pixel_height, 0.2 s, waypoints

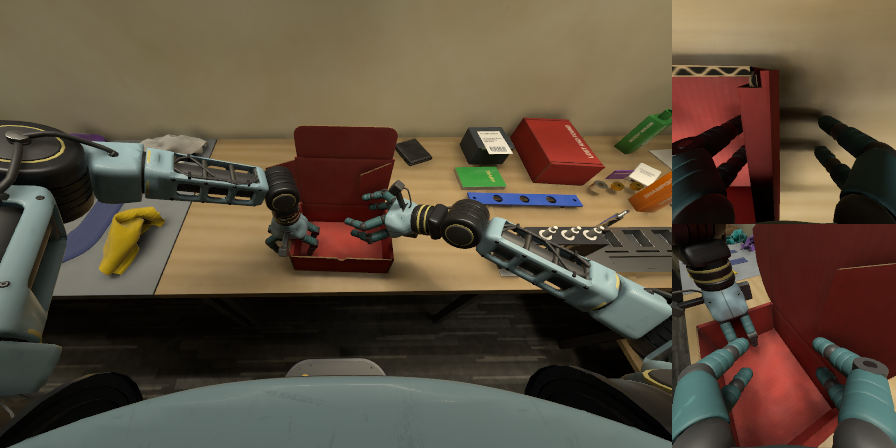R 63 461 337, -74 49 46, 53 0 85, 65, tips 19 -44 131, 19 37 131, -19 44 131, -19 -44 131. L -109 571 316, -1 100 0, -100 -1 4, 68, tips 19 42 127, 19 -42 127, -19 -42 127, -19 42 127. Base. Head -1 56. Camera 584, 0 83 56, 100 0 0

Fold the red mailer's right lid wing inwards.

R360211122500500500504i500505501m500500500r500500500 L295246002500500504507t500499499i500493502m500498501r500500500 B500500500
